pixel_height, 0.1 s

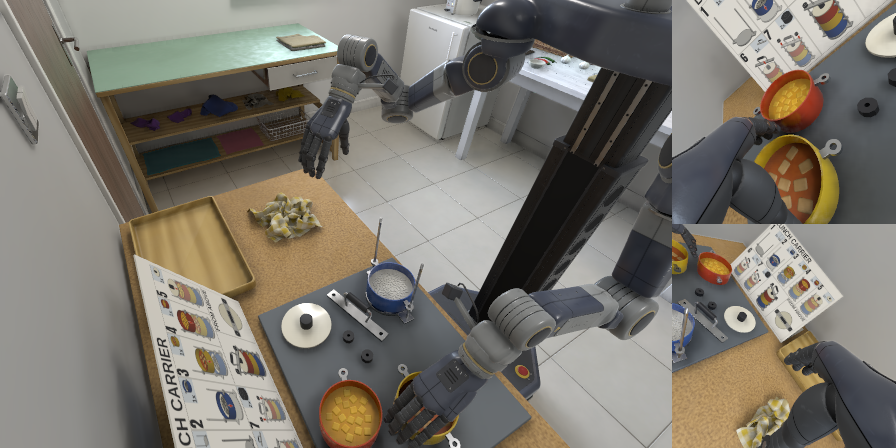R -1 459 696, 0 100 0, -57 0 -82, 96, tips 15 -12 123, 21 106 124, 4 106 125, -13 107 122, -28 104 102. L 168 654 233, -3 100 -2, 88 3 48, 96, tips 22 26 117, 22 -117 119, 4 -120 123, -14 -118 118, -33 -115 95. Base. Camera 707, 1 69 72, 100 -2 0

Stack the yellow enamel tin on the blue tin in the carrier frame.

R331160248 L422402049500500500500t501500501i500500500m500500500r500500500l500501501
